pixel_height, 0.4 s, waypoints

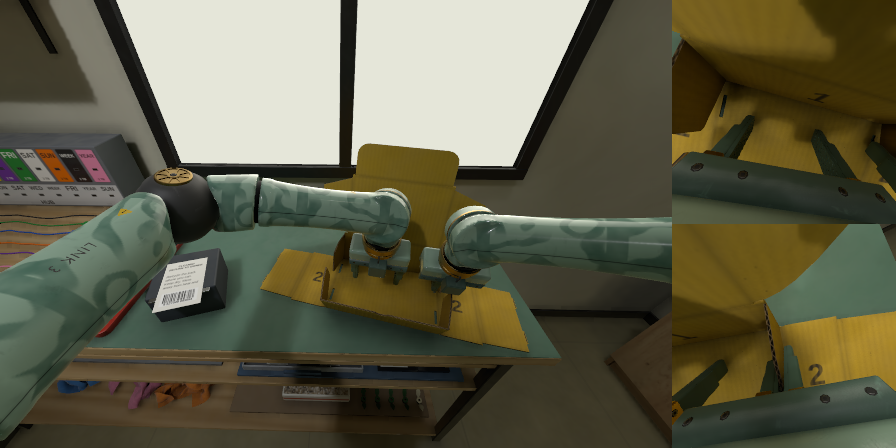R 221 440 348, 7 94 32, 98 0 -21, 3. L 90 440 377, 5 97 23, 98 0 -21, 80. Base. Head 14 38. Camera 457, 0 61 79, 100 0 0

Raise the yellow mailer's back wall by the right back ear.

R438287018503505499502 L374277004500500500501 B500500500
